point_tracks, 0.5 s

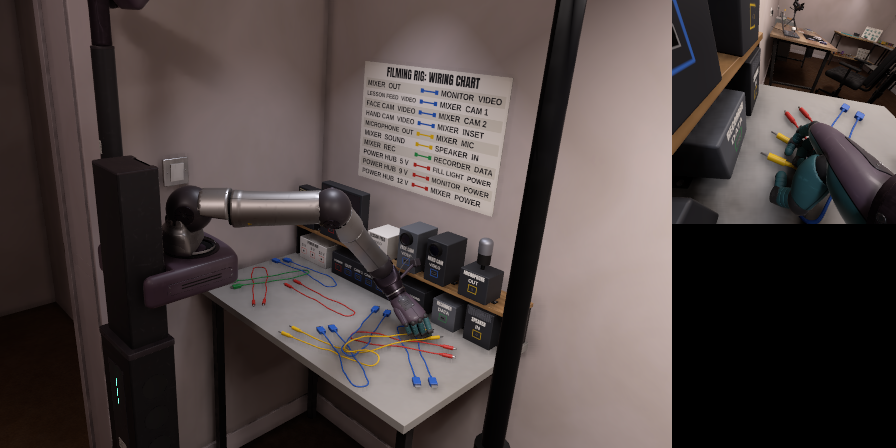R 257 322 1660, 32 81 49, 44 33 -84, 13, tips 17 27 107, 17 67 108, 6 43 75, -10 40 67, -22 39 60. Base. Camera 858, 5 -94 -34
0: (411.3, 301.3, 1.602)
1: (418.4, 328.7, 1.674)
2: (424.8, 334.2, 1.646)
3: (0.017, 0.027, 0.107)
4: (0.017, 0.067, 0.108)
5: (0.006, 0.043, 0.075)
6: (-0.010, 0.040, 0.067)
7: (-0.022, 0.039, 0.060)
base: (0.000, 0.000, 0.000)

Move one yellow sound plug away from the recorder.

0: (413.5, 301.2, 1.605)
1: (420.5, 328.5, 1.677)
2: (426.9, 334.0, 1.649)
6: (-0.010, 0.041, 0.066)
7: (-0.021, 0.039, 0.060)
